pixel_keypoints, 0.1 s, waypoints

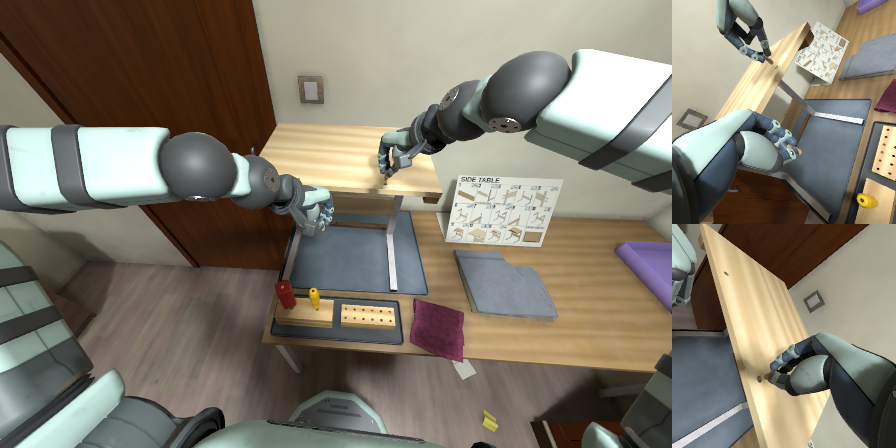R 112 -115 480, -2 56 83, -44 -75 49, 1, tips 13 32 104, 20 46 105, 5 46 105, -8 34 54. L -30 -2 474, 10 65 75, -53 68 -51, 0, tips 13 -34 103, 19 -46 105, 5 -46 104, -9 -36 47. Base. Head 6 48. Camera 823, 0 -67 -74

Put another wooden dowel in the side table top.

R566339501553421504549415497t500502500i500498499m500499500r500500500 L456359366468454392475445394t501493497i499504499m500503499r500500500 B501500500
